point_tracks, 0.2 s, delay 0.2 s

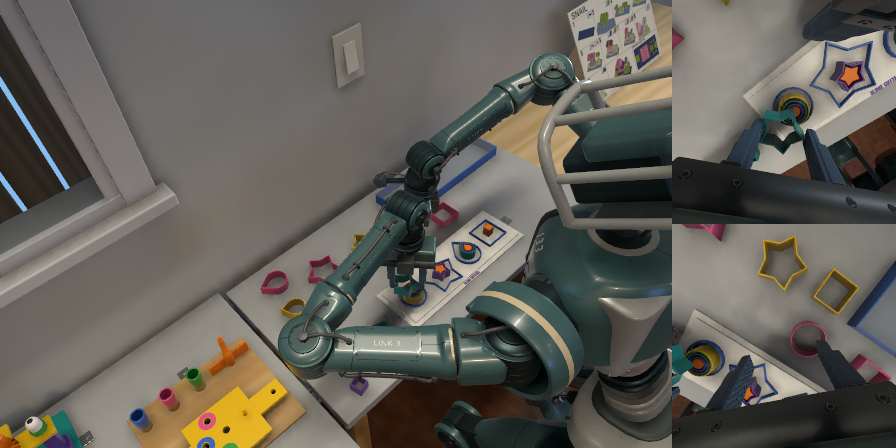R 172 17 1201, -3 70 72, 5 -72 70, 77. L 148 121 1099, 10 70 71, 98 4 -19, 49. Base. Camera 963, -10 -69 -71
0: (417.9, 191.5, 1.115)
1: (411.6, 246.2, 1.167)
2: (409.4, 215.4, 1.235)
10: (405.6, 242.2, 1.014)
11: (422.8, 281.9, 1.093)
12: (389.5, 279.8, 1.105)
base: (0.000, 0.000, 0.000)

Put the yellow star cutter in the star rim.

0: (369.7, 192.2, 1.142)
1: (374.4, 245.5, 1.193)
2: (368.1, 215.8, 1.261)
10: (437.0, 221.6, 1.048)
11: (451.0, 261.9, 1.126)
12: (420.0, 258.9, 1.141)
